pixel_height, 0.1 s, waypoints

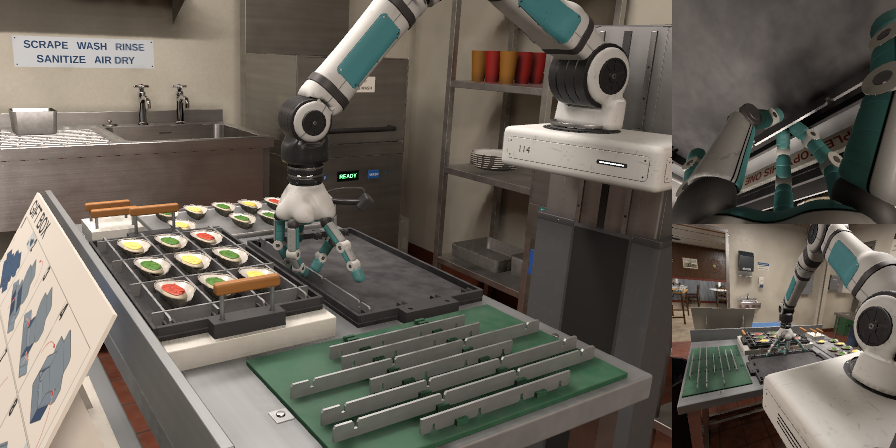R -38 359 1035, 3 100 4, -87 5 -48, 14, tips 0 -15 147, 111 -36 129, 9 11 145, -10 12 146, -111 -36 130. Base. Camera 377, 1 26 96, 100 -3 0

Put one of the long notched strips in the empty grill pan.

R306260029500500500506t500499501i500500500m501503501r500502499l499500499 B500500500
